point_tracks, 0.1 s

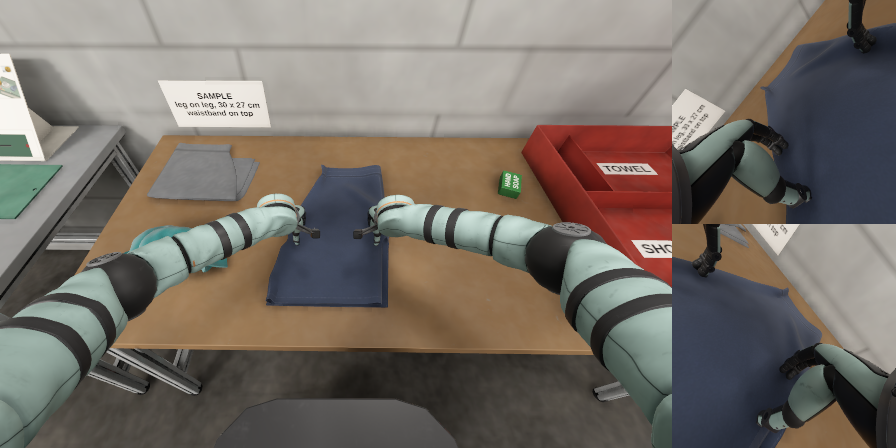R 102 21 808, 0 63 78, -8 -78 63, 54, tips 12 6 104, 18 72 105, 3 73 105. L -98 20 808, 0 63 78, -9 77 -63, 54, tips 13 -6 105, 18 -73 105, 4 -73 105. Base. Head 0 49. Camera 1467, 0 -63 -78
0: (378.0, 200.2, 0.715)
1: (375.3, 242.3, 0.785)
2: (370.8, 220.3, 0.831)
3: (0.012, 0.006, 0.104)
4: (0.018, 0.072, 0.105)
5: (0.003, 0.073, 0.105)
10: (293.6, 199.6, 0.715)
11: (296.0, 241.8, 0.785)
12: (300.6, 219.9, 0.832)
13: (0.013, -0.006, 0.105)
14: (0.018, -0.073, 0.105)
15: (0.004, -0.073, 0.105)
base: (0.000, 0.000, 0.000)
head: (0.001, 0.848)

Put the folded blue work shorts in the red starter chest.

0: (377.8, 201.3, 0.718)
1: (375.1, 243.2, 0.788)
2: (370.6, 221.1, 0.835)
3: (0.013, 0.005, 0.104)
4: (0.018, 0.073, 0.105)
10: (293.9, 200.7, 0.719)
11: (296.2, 242.6, 0.788)
12: (300.8, 220.9, 0.835)
14: (0.018, -0.072, 0.105)
base: (0.000, 0.000, 0.001)
head: (0.003, 0.847)
